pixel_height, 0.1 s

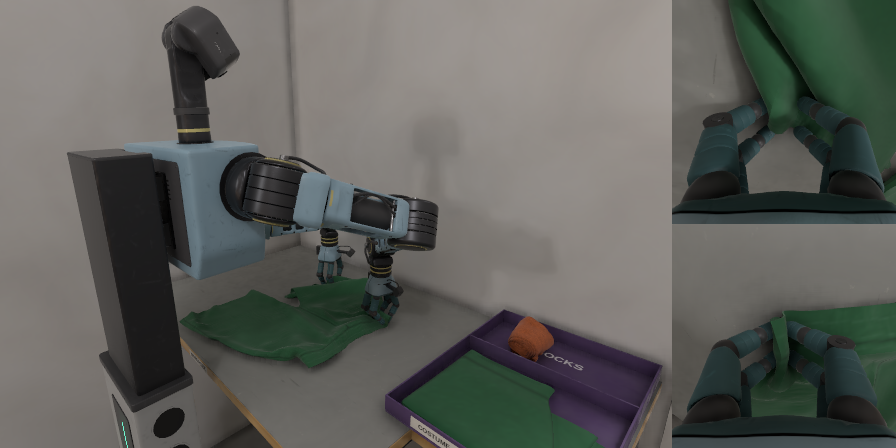R 112 559 987, 0 100 0, -87 0 -50, 2, tips 18 -11 129, 19 7 128, -19 8 128, -19 -10 129. L -33 558 1247, 0 100 -1, -41 -1 -91, 23, tips 18 21 131, 19 -18 130, -19 -18 130, -19 19 130. Base. Camera 574, -1 27 96, 100 3 0

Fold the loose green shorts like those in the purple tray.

R379317014500500500498t500510496i500485493m500485493r500517492 L330280013500500500477t500486495i500521492m500521492r500479492 B500500500
